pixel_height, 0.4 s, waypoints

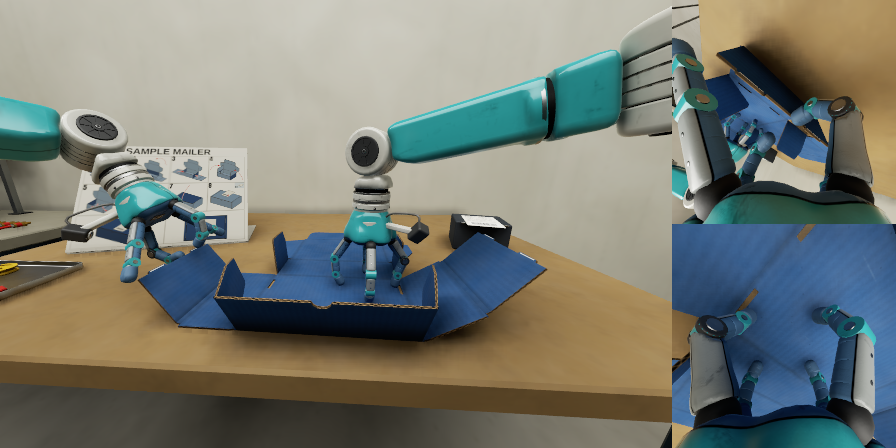R 56 192 358, -1 100 0, -100 -1 8, 79, tips 0 -46 123, 47 0 123, 0 46 123, -47 0 123. L -239 139 346, 58 82 -4, -81 58 8, 28, tips 0 19 109, 96 0 109, 0 -23 111, -95 0 110. Base. Head 0 14. Camera 207, 0 25 97, 100 0 0

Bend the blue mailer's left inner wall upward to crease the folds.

R367285003500500500499i496500500m500500499r498500501 L180277024500500511505t500505505i499500500m500500500r498500498 B500500500
